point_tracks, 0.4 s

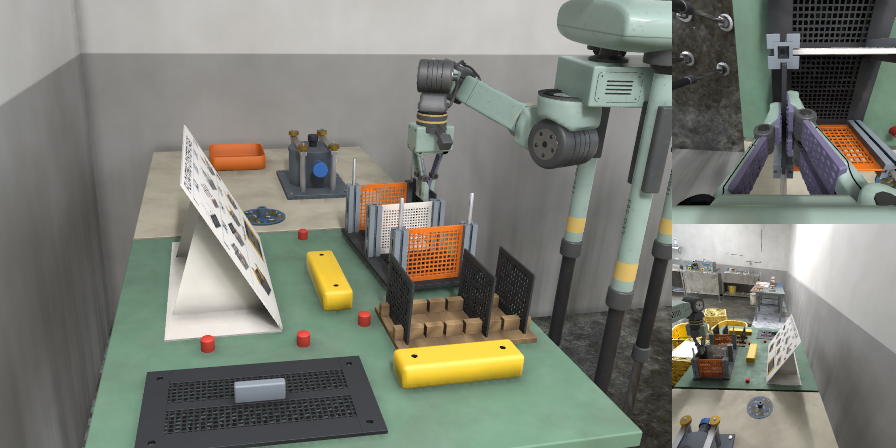R 196 -71 1385, -3 94 35, -96 7 -26, 3. Base. Camera 549, 2 -94 -35
0: (429.3, 136.0, 1.343)
1: (430.0, 190.0, 1.388)
2: (420.2, 190.6, 1.382)
base: (0.000, 0.000, 0.000)

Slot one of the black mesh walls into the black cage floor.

0: (429.1, 142.1, 1.348)
1: (428.9, 195.8, 1.393)
2: (420.4, 196.3, 1.388)
